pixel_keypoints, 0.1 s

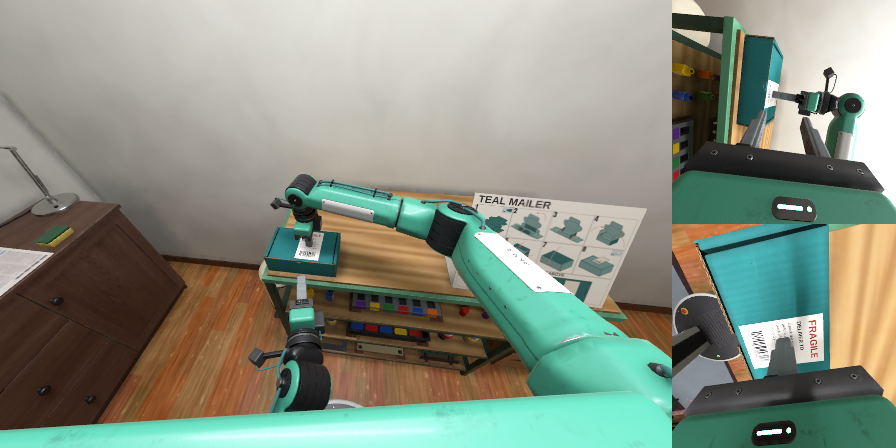R -88 61 735, 0 70 71, 13 -71 70, 0. L -83 160 551, -14 -55 82, 3 -83 -55, 50. Base. Camera 662, 0 -71 -71

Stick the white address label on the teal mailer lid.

R468485481471529482472522483 L467664502465581502466609502 B500500500
